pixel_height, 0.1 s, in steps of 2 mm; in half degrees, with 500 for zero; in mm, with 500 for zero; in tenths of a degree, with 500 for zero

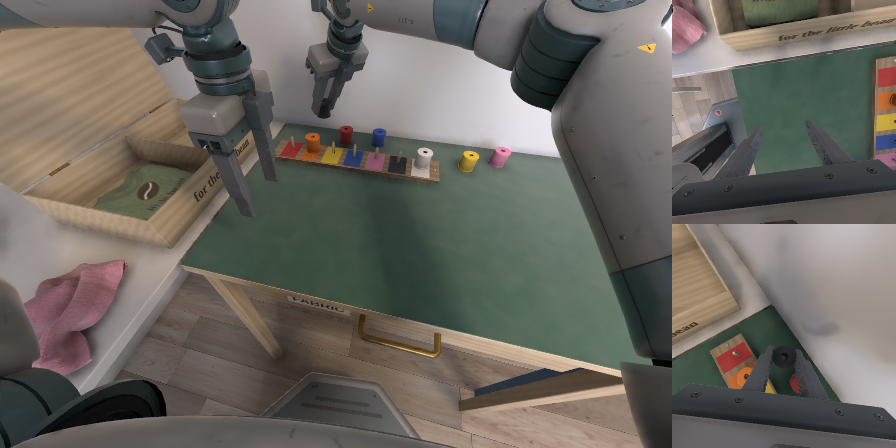R -34 295 670, -27 88 39, 82 0 57, 37. L -129 280 313, 0 100 0, 24 0 97, 80. Base. Camera 1193, 0 76 65, 100 0 0

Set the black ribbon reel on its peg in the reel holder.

R339106455499491500496 L259190456500500500500 B500500500
